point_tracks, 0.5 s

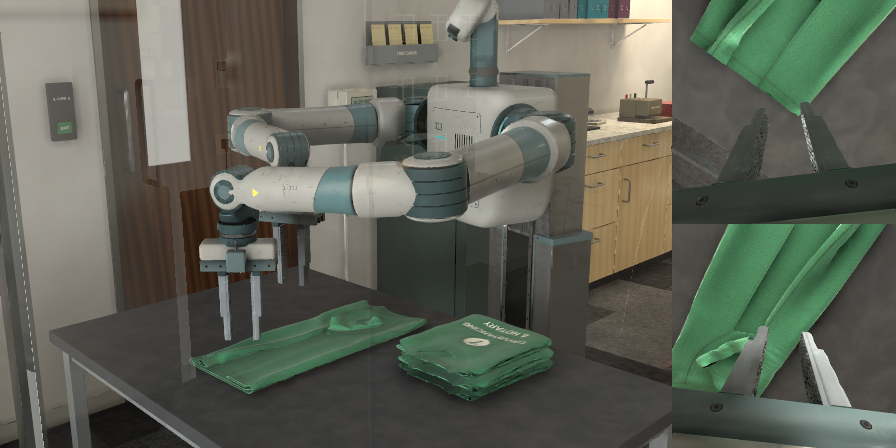R -86 108 1577, 3 97 24, -92 -7 40, 36. L -165 190 1381, 2 97 23, 100 -1 -2, 38. Base. Camera 610, -2 -97 -23
0: (290.0, 218.9, 1.549)
1: (304.9, 278.1, 1.566)
2: (279.9, 275.3, 1.588)
10: (238.7, 265.5, 1.353)
11: (258.3, 330.6, 1.380)
12: (225.4, 330.9, 1.382)
base: (0.000, 0.000, 0.000)

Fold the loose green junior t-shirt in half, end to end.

0: (259.4, 223.0, 1.524)
1: (277.2, 281.6, 1.551)
2: (247.4, 282.0, 1.553)
10: (245.3, 266.3, 1.341)
11: (265.6, 330.0, 1.377)
12: (230.9, 334.1, 1.361)
